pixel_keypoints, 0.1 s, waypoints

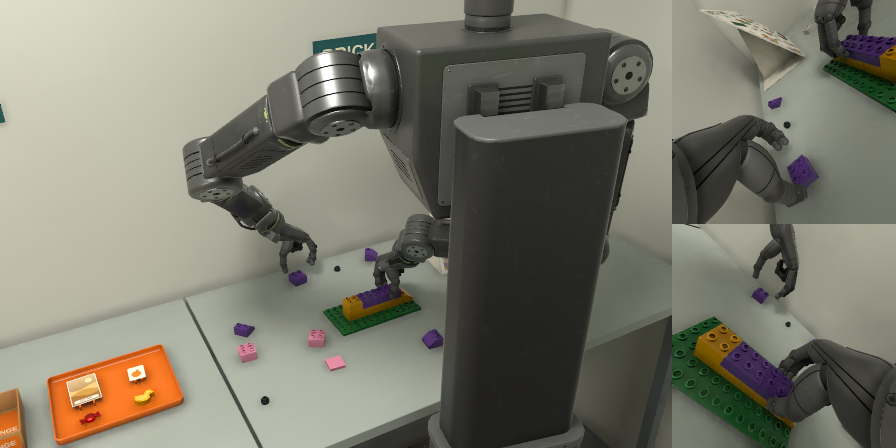R 113 144 1396, 2 89 46, -45 -40 80, 25, tips 13 19 104, 20 57 105, 6 57 104, -8 36 47, -18 35 43. L -88 94 1490, 4 89 46, -82 29 -49, 55, tips 12 -6 104, 20 -73 105, 6 -73 105, -8 -34 55, -18 -33 50. Base. Camera 817, -3 -89 -46

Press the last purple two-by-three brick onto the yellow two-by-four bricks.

R551527501555604504547594497t500499500i500501500m500501500r500500500l500500500 L458500508450574510473561506t500494500i500504500m499505500l500500499 B500500500
